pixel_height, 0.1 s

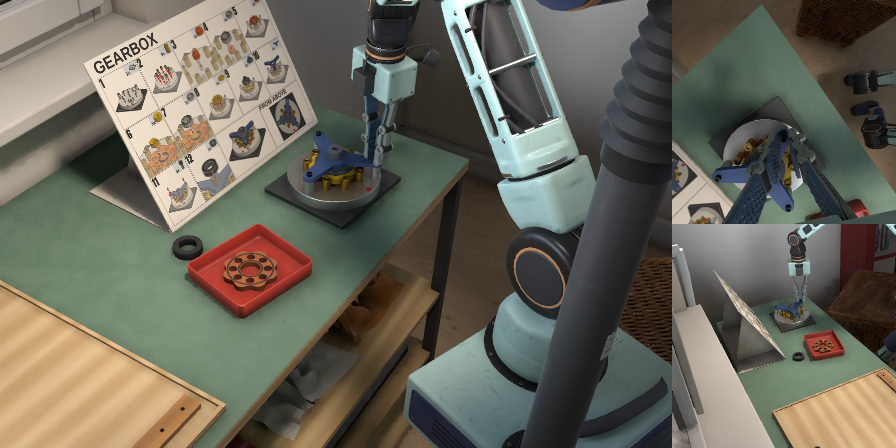R 99 814 1198, -1 100 0, 58 1 -81, 15. Base. Camera 903, 2 63 77, 100 -4 0

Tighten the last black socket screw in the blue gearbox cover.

R376149089500442500500 B500500500
